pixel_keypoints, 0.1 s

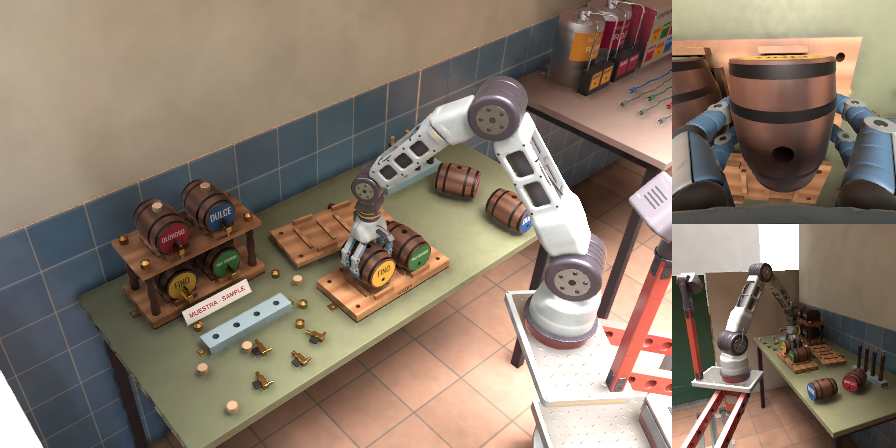R 84 95 1830, 0 78 63, -77 41 -49, 95, tips 18 -56 147, 18 55 147, -18 55 147, -18 -56 147. Base. Camera 1329, 0 -78 -63

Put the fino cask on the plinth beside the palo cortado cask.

R531502502544542500516567504t500527499i500459495m500459495r500543495 B500500500
